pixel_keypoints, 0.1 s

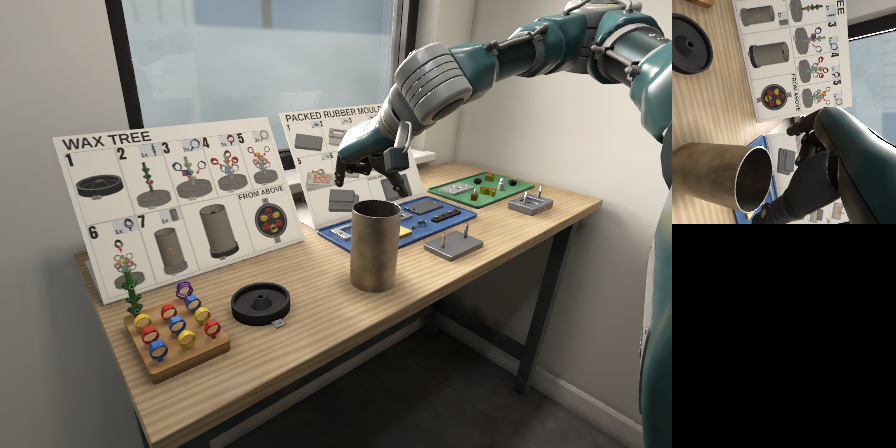R 56 -64 658, 21 55 80, -91 -18 36, 68, tips 16 -10 124, 15 103 125, 6 43 74, -10 40 68, -21 39 61. Camera 414, 2 -91 -41

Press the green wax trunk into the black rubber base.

R494366483531453488490442480t499512501i499488501m500500500r500500498l500500499
